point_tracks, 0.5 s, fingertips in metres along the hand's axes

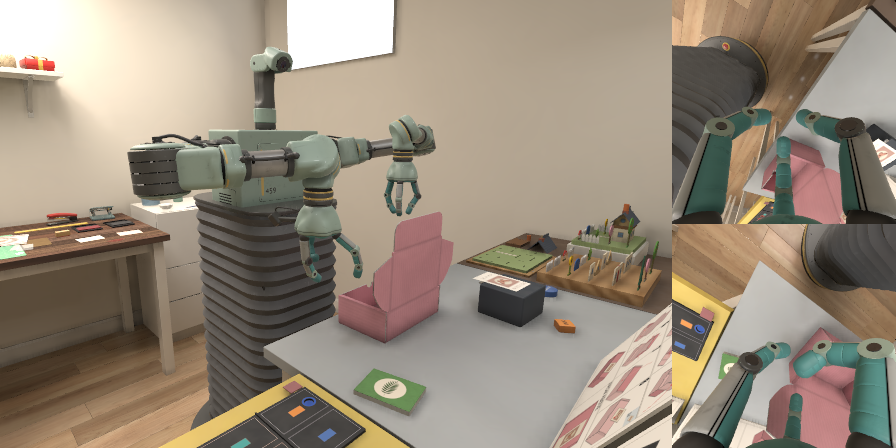R -38 106 821, -2 97 23, 65 -16 74, 51, tips 0 0 146, 17 10 108, -60 55 137. L 199 -42 1225, -1 97 22, 97 -5 23, 34, tips 0 25 147, 22 -13 147, -21 -13 146. Base. Camera 1236, 1 -97 -22
0: (317.1, 217.6, 0.794)
1: (304.2, 279.0, 0.795)
2: (328.0, 270.1, 0.848)
3 thumb: (0.000, 0.000, 0.146)
4 index: (0.017, 0.010, 0.108)
5 middle: (-0.060, 0.055, 0.137)
10: (401.3, 170.0, 1.198)
11: (407.7, 208.9, 1.231)
12: (391.5, 209.5, 1.219)
13 thumb: (0.000, 0.025, 0.147)
14 index: (0.022, -0.013, 0.147)
15 middle: (-0.021, -0.013, 0.146)
base: (0.000, 0.000, 0.000)

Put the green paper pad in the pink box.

0: (316.9, 217.4, 0.794)
1: (301.4, 279.8, 0.790)
2: (330.3, 268.9, 0.854)
3 thumb: (0.000, -0.024, 0.153)
4 index: (0.025, 0.015, 0.129)
5 middle: (-0.064, 0.052, 0.140)
10: (401.2, 170.0, 1.198)
11: (407.6, 208.8, 1.231)
12: (391.4, 209.5, 1.219)
14 index: (0.022, -0.012, 0.147)
